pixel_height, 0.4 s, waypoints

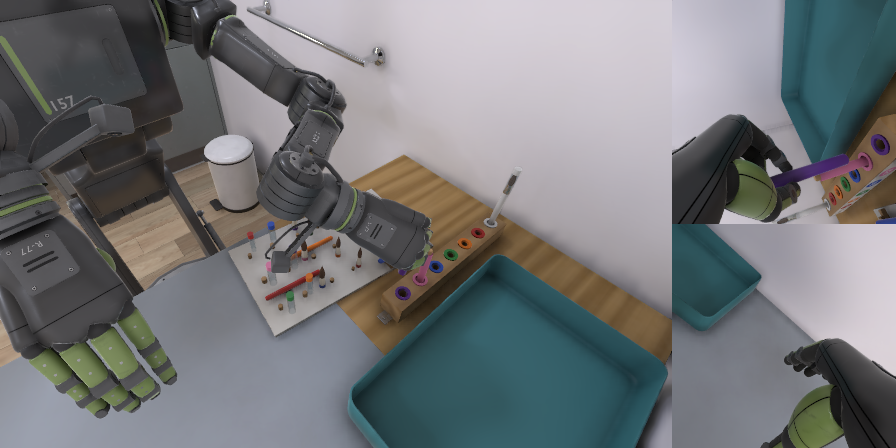R -196 325 151, 0 100 0, 70 0 -71, 96, tips 15 -12 123, 21 106 124, 4 106 125, -13 107 122, -28 104 102. L 128 390 330, 57 61 55, -69 -2 72, 2, tips 15 -34 124, 16 -59 125, 7 -45 63, -10 -42 56, -22 -41 51. Base. Camera 570, 2 73 69, 100 -2 0

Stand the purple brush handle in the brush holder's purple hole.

R133334245 L409265133513497485498t501490497i501510497m500500500r500500500l501501501 B500500500
